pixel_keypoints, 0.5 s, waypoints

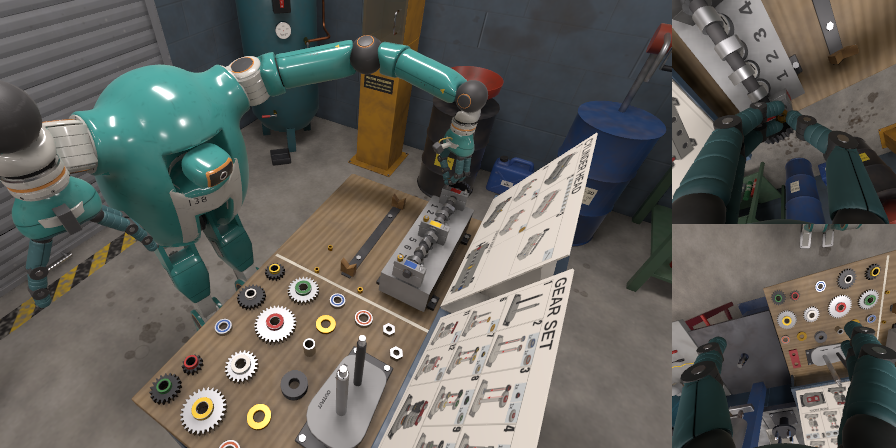R -340 61 543, 0 72 70, 69 -51 52, 126, tips 0 -75 146, 12 74 147, -12 74 147. L 312 -128 1049, -1 72 69, -45 -62 64, 1, tips 0 10 145, 12 -8 146, -12 -8 146. Base. Camera 1629, 1 -72 -70

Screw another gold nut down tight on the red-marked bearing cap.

R220467500 L621380512609434508612438513t500493497i500505498m500506498 B500500500
